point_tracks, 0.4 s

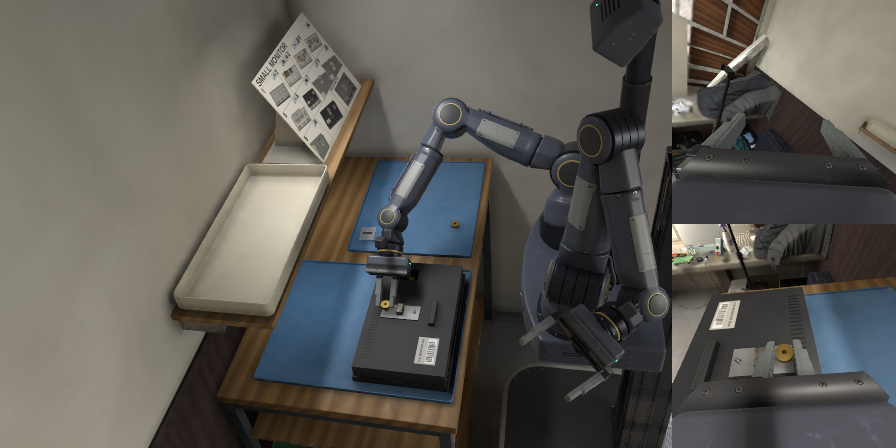R 129 206 1702, -11 97 -20, -95 -4 30, 25. L 377 252 1153, -85 49 -21, -53 -73 44, 110. Base. Camera 1370, -17 -74 -65
0: (388.5, 256.5, 1.726)
1: (392.5, 302.3, 1.695)
2: (376.0, 300.9, 1.709)
10: (599.2, 330.1, 1.179)
11: (523.7, 335.9, 1.182)
12: (573.0, 396.2, 1.125)
base: (0.000, 0.000, 0.000)

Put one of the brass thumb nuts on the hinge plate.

0: (388.9, 258.8, 1.732)
1: (388.4, 304.1, 1.705)
2: (380.9, 303.5, 1.711)
10: (599.2, 330.2, 1.179)
11: (523.7, 336.0, 1.182)
12: (572.9, 396.3, 1.125)
